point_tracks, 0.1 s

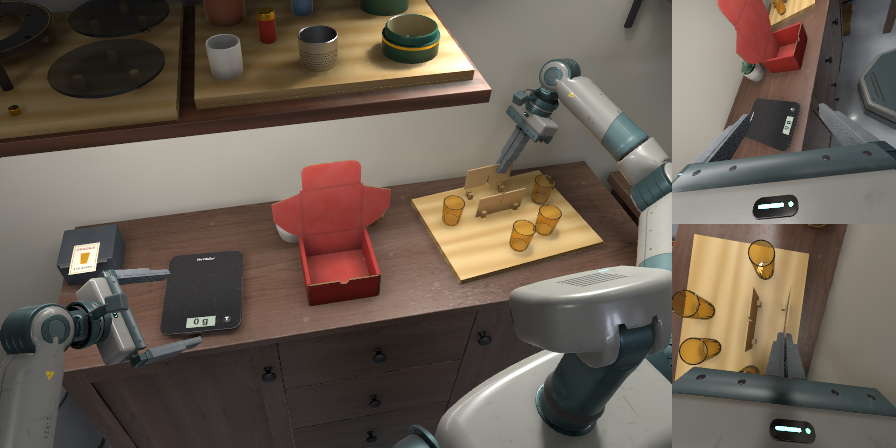R 420 -145 1335, -32 73 61, -30 -68 67, 2. L -286 152 945, 46 2 89, 50 82 -27, 128. Base. Camera 961, -1 -70 -72
0: (525.8, 126.1, 1.262)
1: (502.6, 168.6, 1.328)
2: (498.2, 163.3, 1.342)
10: (120.8, 316.8, 0.838)
11: (192.9, 344.1, 0.924)
12: (158.8, 272.5, 0.965)
base: (0.000, 0.000, 0.000)

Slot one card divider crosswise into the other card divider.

0: (531.1, 116.2, 1.230)
1: (505.9, 159.2, 1.298)
2: (502.4, 154.2, 1.312)
10: (120.9, 317.0, 0.838)
11: (193.0, 344.3, 0.924)
12: (158.9, 272.6, 0.965)
